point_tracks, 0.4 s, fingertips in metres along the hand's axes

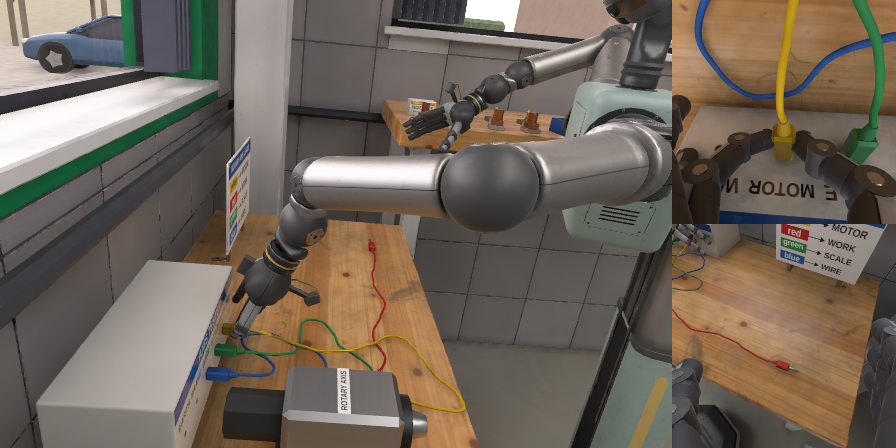R 241 -229 1286, -80 59 -10, -44 -47 77, 126, tips 0 -75 145, 23 74 147, 0 74 147, -23 74 147. L -171 180 848, -51 78 36, -5 39 -92, 10, tips 0 14 143, 23 -77 145, 0 -13 145, -23 -78 145. Base. Camera 555, 9 -93 -37
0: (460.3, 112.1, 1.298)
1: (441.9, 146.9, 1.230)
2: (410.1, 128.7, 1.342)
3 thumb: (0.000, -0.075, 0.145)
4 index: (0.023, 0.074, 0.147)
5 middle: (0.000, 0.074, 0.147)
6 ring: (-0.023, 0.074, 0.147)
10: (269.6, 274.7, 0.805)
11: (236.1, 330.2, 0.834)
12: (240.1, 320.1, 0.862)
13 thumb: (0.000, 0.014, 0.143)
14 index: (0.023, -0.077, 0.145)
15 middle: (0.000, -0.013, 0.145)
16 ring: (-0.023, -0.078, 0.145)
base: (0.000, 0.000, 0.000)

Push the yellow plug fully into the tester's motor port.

0: (460.5, 112.1, 1.298)
1: (442.1, 146.8, 1.230)
2: (410.3, 128.7, 1.342)
10: (269.3, 273.8, 0.805)
11: (235.7, 329.5, 0.834)
12: (239.9, 319.2, 0.863)
13 thumb: (0.000, 0.016, 0.143)
14 index: (0.023, -0.078, 0.145)
15 middle: (0.000, -0.014, 0.145)
